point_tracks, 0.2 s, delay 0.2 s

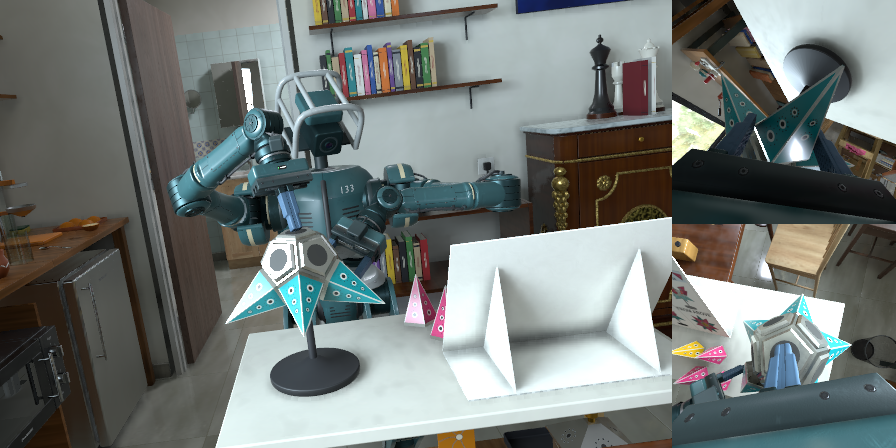R -77 0 1034, 31 93 -20, -88 20 -42, 0. L -3 102 1151, -55 72 -42, 82 39 -42, 75. Base. Camera 512, -12 -97 -21
0: (275.6, 165.0, 1.058)
1: (298.7, 222.0, 1.038)
2: (289.0, 224.1, 1.030)
10: (364.2, 229.9, 1.201)
11: (352.7, 281.5, 1.131)
12: (315.4, 262.2, 1.171)
base: (0.000, 0.000, 0.000)

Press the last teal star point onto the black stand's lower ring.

0: (276.8, 170.1, 1.058)
1: (299.6, 227.6, 1.040)
2: (289.7, 229.8, 1.032)
10: (359.3, 229.9, 1.191)
11: (345.7, 280.3, 1.121)
12: (312.2, 264.1, 1.161)
